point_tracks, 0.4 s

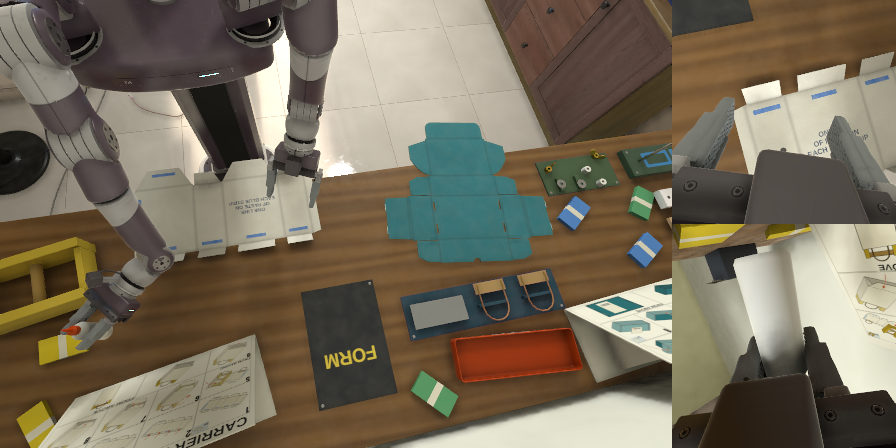R -552 240 704, -62 75 -23, 78 60 -15, 39. L -108 -68 797, -21 79 58, -97 -25 0, 94. Base. Camera 907, 8 -32 -94
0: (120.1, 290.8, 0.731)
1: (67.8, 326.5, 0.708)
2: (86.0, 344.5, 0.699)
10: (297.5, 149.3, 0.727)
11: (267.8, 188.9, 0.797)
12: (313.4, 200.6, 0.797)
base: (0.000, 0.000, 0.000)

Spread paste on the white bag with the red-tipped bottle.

0: (119.6, 274.5, 0.680)
1: (67.3, 316.9, 0.657)
2: (90.7, 331.2, 0.664)
10: (297.6, 149.0, 0.727)
11: (267.8, 188.6, 0.796)
12: (313.4, 200.4, 0.797)
